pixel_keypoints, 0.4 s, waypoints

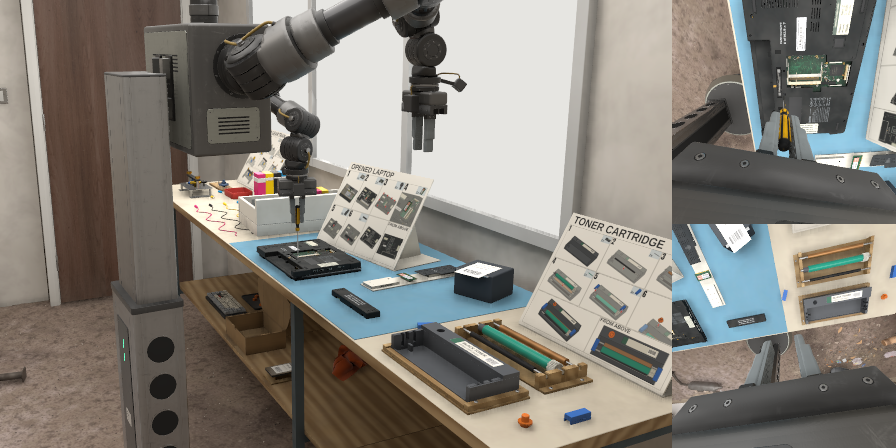R 195 -176 1617, 0 97 24, 48 21 -85, 30. L -115 -16 2150, 0 97 24, 98 -5 19, 14. Base. Camera 1457, 0 -97 -24

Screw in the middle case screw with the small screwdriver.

R587301500 L461431500463489503460492498 B500500500
